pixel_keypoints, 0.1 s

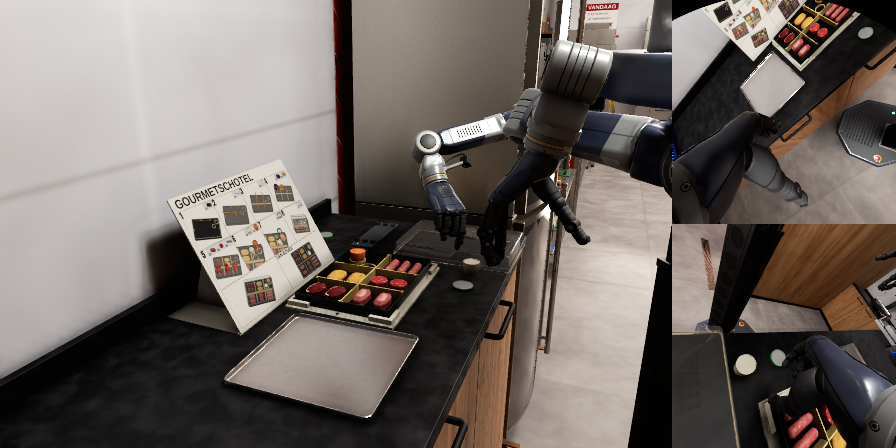R 276 38 1332, 1 95 31, 33 29 -90, 29, tips 15 16 124, 15 77 125, 6 43 74, -10 40 66, -22 39 59. L 281 30 770, 34 93 10, 78 -23 -58, 96, tips 15 12 123, 21 -106 124, 4 -106 125, -13 -107 122, -28 -104 102. Base. Camera 549, -3 -95 -31

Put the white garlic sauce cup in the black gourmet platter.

R628454495617522496634531495t500500500i500500500m500500500r500500500l501500500 L672410500 B500500500
